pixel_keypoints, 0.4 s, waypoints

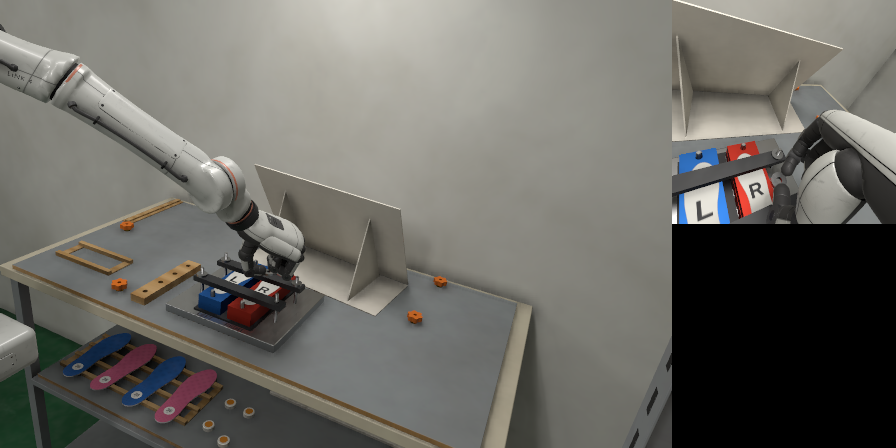R -145 112 1121, -20 78 59, 93 -5 37, 5, tips 24 47 155, 25 83 157, 9 64 89, -15 61 80, -31 59 73. Base. Camera 683, 11 -91 -39

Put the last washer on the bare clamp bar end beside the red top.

R449537471438601474447599472t500505498i501495497m500500501r500500500l501500500 B500500500
